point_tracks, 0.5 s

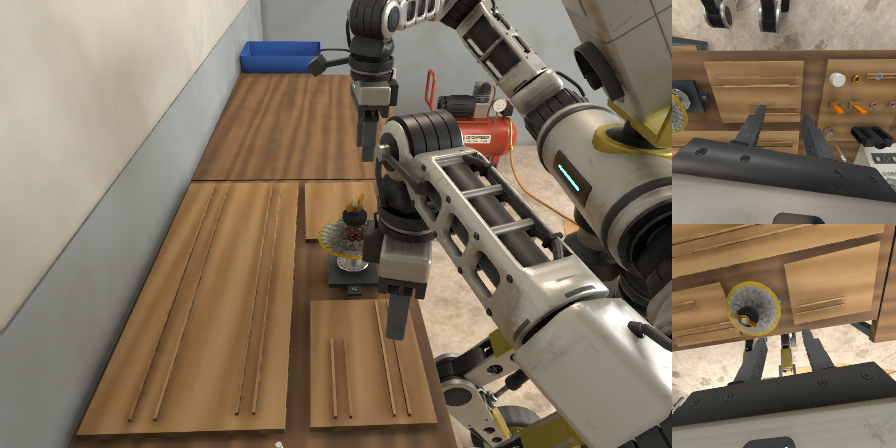R 50 -134 783, -3 82 56, -9 -56 82, 50. L 72 101 531, -2 82 57, -19 55 -81, 50. Base. Camera 554, 1 -82 -57
0: (369.0, 75.9, 0.715)
1: (367.2, 154.7, 0.754)
2: (361.3, 137.6, 0.811)
10: (408.4, 225.3, 0.463)
11: (394.2, 331.5, 0.503)
12: (399.0, 289.4, 0.559)
base: (0.000, 0.000, 0.000)

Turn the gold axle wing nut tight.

0: (377.8, 54.7, 0.779)
1: (375.9, 128.4, 0.818)
2: (369.8, 114.1, 0.875)
10: (408.4, 224.9, 0.463)
11: (394.1, 331.2, 0.503)
12: (399.0, 289.1, 0.559)
